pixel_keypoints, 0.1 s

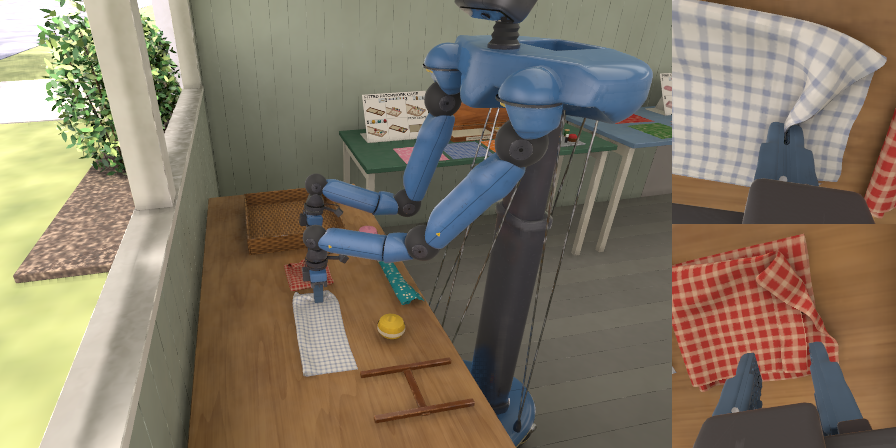R -89 74 1626, -10 93 37, -22 -38 90, 40. L -56 236 1473, 2 88 48, -15 -47 87, 4. Base. Camera 929, -2 -88 -48

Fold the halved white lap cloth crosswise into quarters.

R477483500 L480562500480601508482616492 B500500500
